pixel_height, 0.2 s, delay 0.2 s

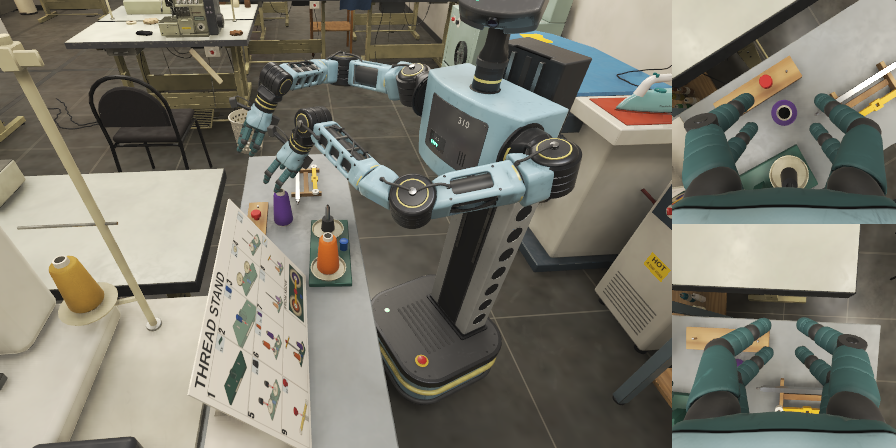R -260 564 996, -48 88 -7, -14 0 99, 25, tips 18 -21 131, 19 21 131, -19 21 131, -19 -20 131. L -149 590 876, -45 86 24, 47 0 88, 62, tips 19 39 131, 19 -39 131, -19 -39 131, -19 39 131. Base. Camera 754, 0 66 76, 100 -1 0

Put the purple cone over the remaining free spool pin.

R246146191500500500499i500500500m500500500r500500500 L279180148501502502499t500500500i500500500m500500500r500500500 B500500500
